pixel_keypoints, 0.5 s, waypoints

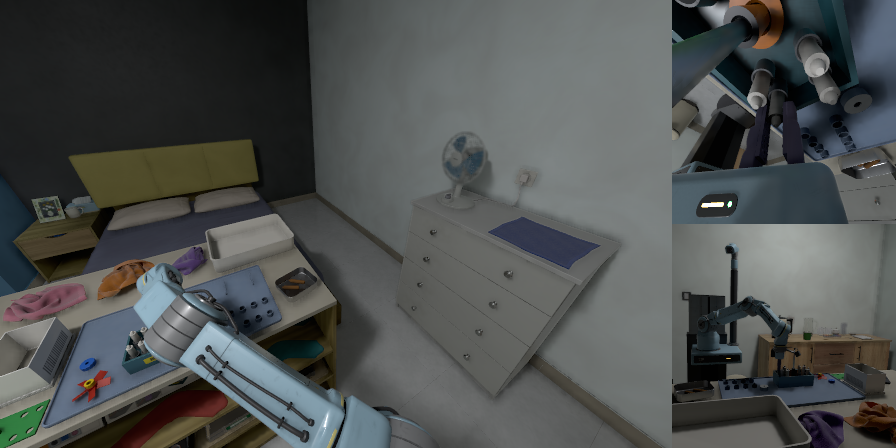R -483 325 728, 1 86 50, -15 -50 85, 15. Base. Camera 729, 0 -86 -50

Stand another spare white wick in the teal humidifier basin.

R335612502346660495352642509 B500500500
